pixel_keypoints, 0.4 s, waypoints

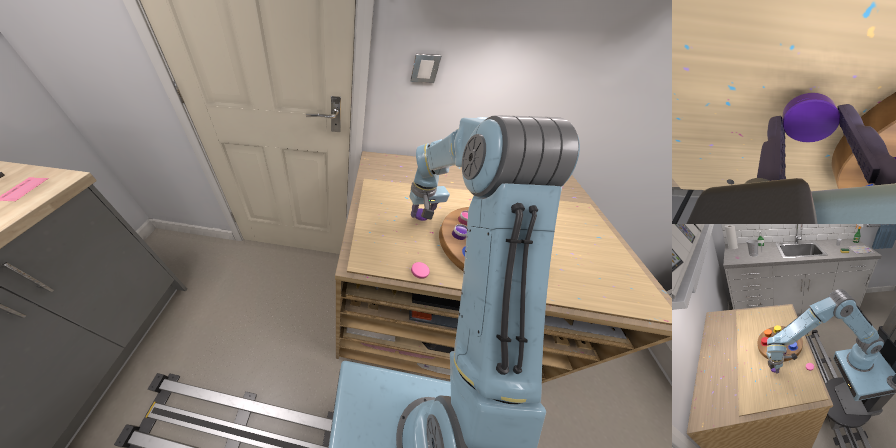R 250 -34 765, 0 69 73, 99 -10 9, 45. Base. Camera 583, 0 -68 -73

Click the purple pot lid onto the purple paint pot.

R618435399596490403612482417 B500500500
